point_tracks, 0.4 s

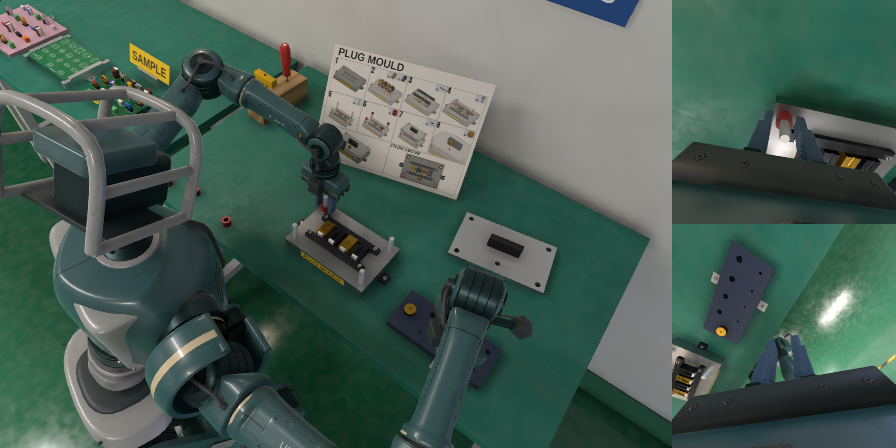R 184 223 794, -3 62 78, 10 78 -62, 21. L -27 -48 1169, -2 61 79, 78 50 -37, 31. Base. Camera 944, 2 -61 -79
0: (461.1, 322.9, 0.700)
1: (441.5, 343.9, 0.807)
2: (447.4, 366.9, 0.782)
10: (324.3, 169.8, 1.074)
11: (332.2, 208.8, 1.159)
12: (316.5, 198.8, 1.178)
base: (0.000, 0.000, 0.000)

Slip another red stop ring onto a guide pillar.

0: (461.0, 323.1, 0.700)
1: (441.4, 344.0, 0.807)
2: (447.3, 367.1, 0.782)
10: (323.9, 153.5, 1.037)
11: (332.1, 195.1, 1.122)
12: (315.8, 185.1, 1.141)
